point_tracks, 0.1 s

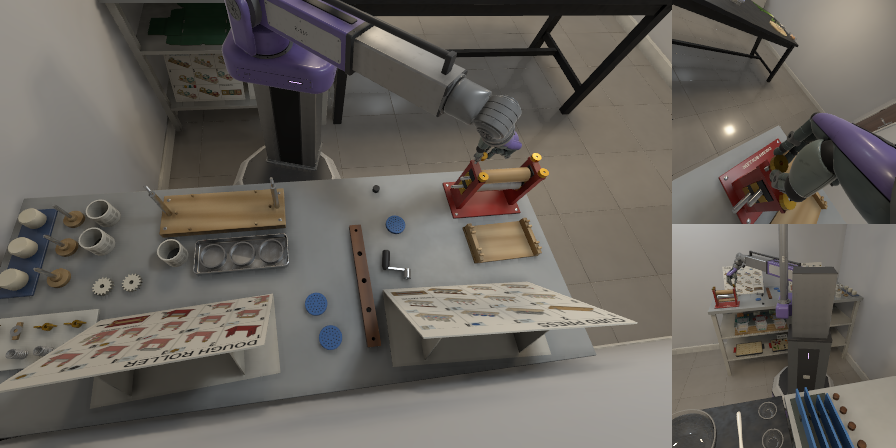R 391 -184 834, -7 43 90, 86 -44 27, 16, tips 14 30 122, 24 61 123, 6 62 122, -8 29 64, -17 31 57. Base. Camera 1705, 7 -43 -90
0: (508.0, 121.0, 0.726)
1: (477.5, 156.2, 0.829)
2: (487.5, 151.0, 0.839)
3: (0.014, 0.030, 0.122)
4: (0.024, 0.061, 0.123)
5: (0.006, 0.062, 0.122)
6: (-0.008, 0.029, 0.064)
7: (-0.017, 0.031, 0.057)
base: (0.000, 0.000, 0.000)

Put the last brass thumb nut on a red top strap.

0: (507.8, 121.1, 0.726)
1: (479.4, 155.2, 0.831)
2: (485.3, 152.2, 0.837)
3: (0.018, 0.051, 0.115)
4: (0.022, 0.050, 0.120)
5: (0.006, 0.054, 0.119)
6: (-0.008, 0.029, 0.063)
